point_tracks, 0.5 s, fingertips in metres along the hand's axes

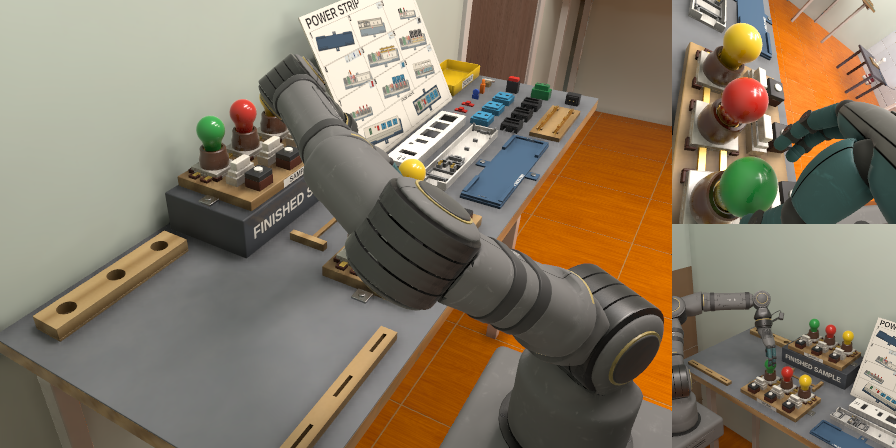R 42 -29 895, -1 84 54, 94 -19 30, 55, tips 12 5 105, 20 73 105, 5 73 105. Base. Camera 578, 0 -84 -54
0: (367.9, 123.7, 0.830)
1: (340.1, 207.4, 0.884)
2: (389.4, 197.9, 0.906)
3 thumb: (0.012, 0.005, 0.105)
4 index: (0.020, 0.073, 0.105)
5 middle: (0.005, 0.073, 0.105)
base: (0.000, 0.000, 0.000)

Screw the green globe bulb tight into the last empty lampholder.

0: (400.9, 93.0, 0.782)
1: (380.4, 190.3, 0.821)
2: (410.2, 167.8, 0.873)
5 middle: (0.005, 0.074, 0.105)
